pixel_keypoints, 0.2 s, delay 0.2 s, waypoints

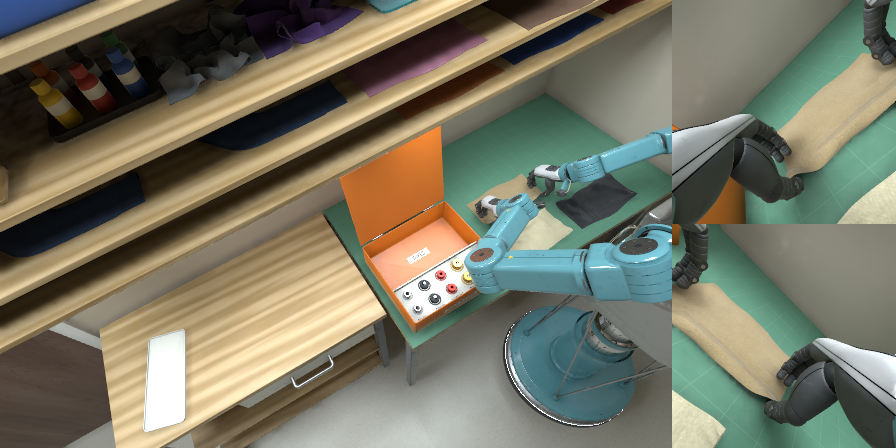R 714 -123 1333, 16 53 83, -50 -68 53, 35, tips 15 22 124, 21 72 126, 4 72 126. L 529 -20 1302, 16 54 83, 47 69 -55, 35, tips 15 -22 124, 21 -71 125, 4 -71 125. Base. Camera 1178, -16 -54 -83

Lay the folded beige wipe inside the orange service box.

R710413498706452500695441496i500499500m500500500 L658459497656496500648483496t500499500i500500500m500500501 B499500500
